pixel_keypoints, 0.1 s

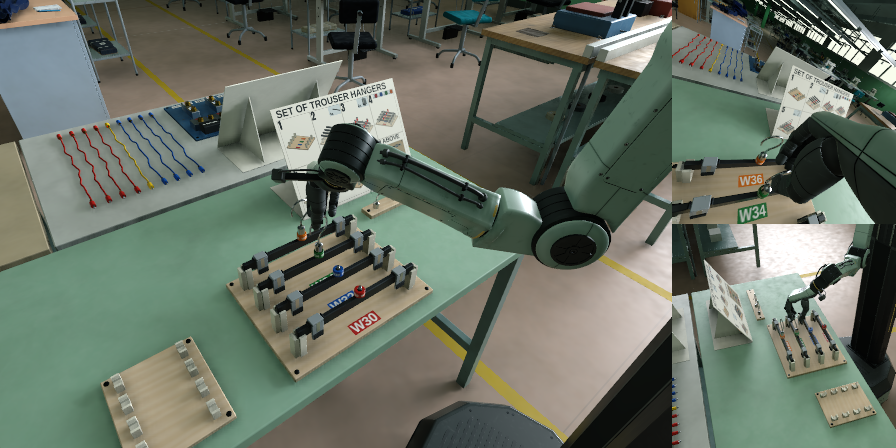R -42 -17 838, -14 74 66, -6 -67 74, 17, tips 18 37 149, 27 72 150, 5 74 150, -16 73 145. Base. Camera 709, 2 -77 -63

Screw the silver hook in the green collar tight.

R486414500478490508479480495t502504499i500500500m500497499r500499500 B500500500
